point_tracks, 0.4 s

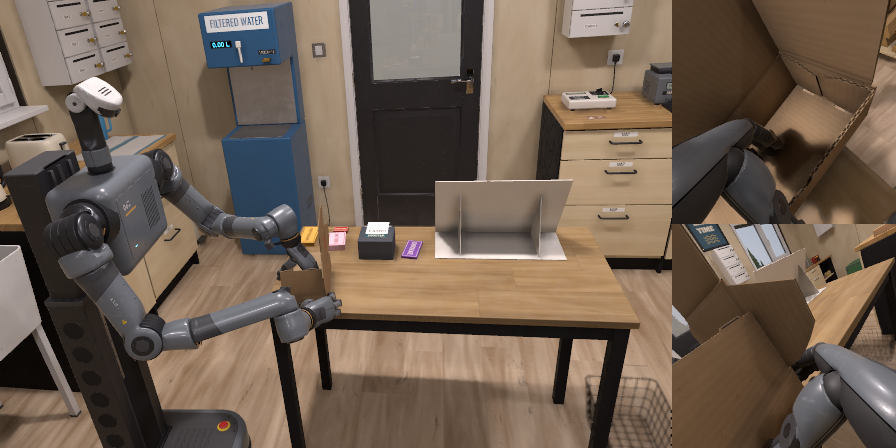R -60 225 1520, -24 2 97, 96 -16 24, 83, tips 14 -5 123, 28 95 125, 6 95 125, -17 92 121. L -124 187 1644, -29 80 53, -92 -39 9, 96, tips 18 8 122, 29 -104 124, 6 -107 124, -18 -107 121. Base. Camera 1725, -8 -89 -44
0: (323.4, 306.7, 1.404)
1: (296.8, 304.5, 1.508)
2: (331.3, 297.5, 1.533)
3: (0.014, -0.005, 0.123)
4: (0.028, 0.095, 0.125)
5: (0.006, 0.095, 0.125)
6: (-0.017, 0.092, 0.121)
10: (305.0, 253.5, 1.580)
11: (278.3, 275.6, 1.649)
12: (312.2, 290.4, 1.639)
13: (0.018, 0.008, 0.122)
14: (0.029, -0.104, 0.124)
15: (0.006, -0.107, 0.124)
16: (-0.018, -0.107, 0.121)
base: (0.000, 0.000, 0.000)

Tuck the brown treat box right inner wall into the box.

0: (315.0, 311.4, 1.402)
1: (299.0, 304.4, 1.520)
2: (331.8, 302.2, 1.523)
3: (0.018, -0.003, 0.124)
4: (0.028, 0.097, 0.125)
5: (0.006, 0.097, 0.124)
6: (-0.018, 0.097, 0.121)
10: (306.6, 259.3, 1.590)
11: (277.7, 279.0, 1.657)
12: (310.4, 295.9, 1.649)
14: (0.029, -0.106, 0.123)
15: (0.005, -0.120, 0.123)
